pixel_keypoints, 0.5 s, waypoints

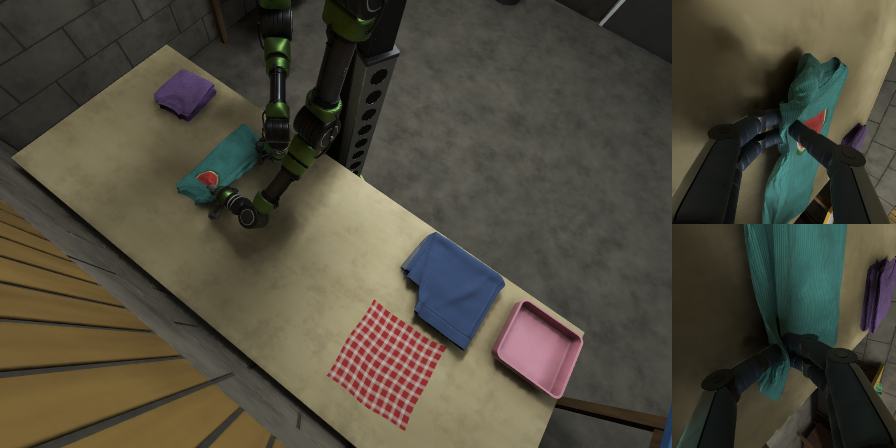R -279 -280 1240, -59 -15 79, -52 -68 -52, 0, tips 0 -10 144, 12 7 147, -12 8 147. L -427 -103 1161, -60 -15 79, -52 -67 -52, 2, tips 0 11 145, 12 -8 146, -12 -7 146. Base. Camera 1113, 8 -35 -93

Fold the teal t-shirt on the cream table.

R440387494431397502422379486t500482502i500520500m500519500 L391459493374445485386463502t500517500i500481500m500480501 B500500500
